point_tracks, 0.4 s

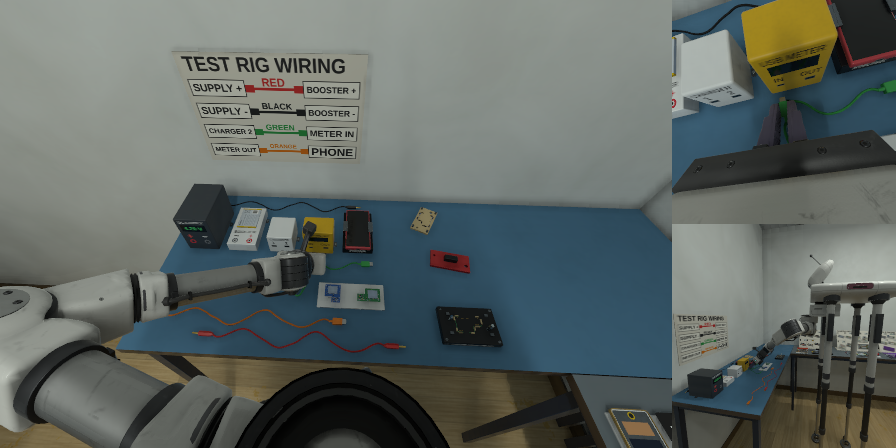R -75 91 761, 5 1 100, 100 5 -5, 11. Base. Camera 662, 0 -68 -74
0: (299.4, 262.7, 0.641)
1: (301.6, 256.4, 0.762)
2: (312.9, 257.1, 0.760)
base: (0.000, 0.000, 0.000)

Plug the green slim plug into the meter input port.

0: (300.6, 259.4, 0.645)
1: (304.8, 253.2, 0.765)
2: (312.0, 253.6, 0.764)
